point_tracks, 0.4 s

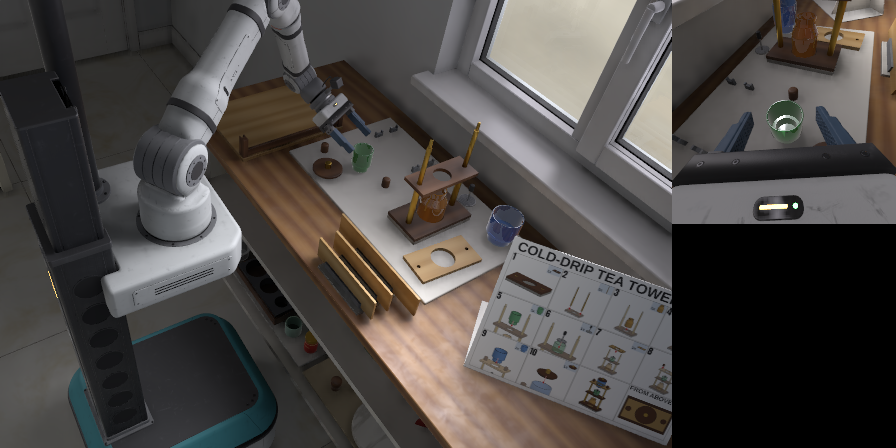R 58 -224 1660, 68 72 11, -50 58 -64, 81. Base. Camera 1884, 11 -69 -71
0: (325.8, 105.0, 1.646)
1: (365.8, 129.3, 1.692)
2: (347.3, 148.1, 1.627)
base: (0.000, 0.000, 0.000)

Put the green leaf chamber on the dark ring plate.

0: (331.5, 117.6, 1.662)
1: (370.9, 141.3, 1.708)
2: (352.9, 160.5, 1.643)
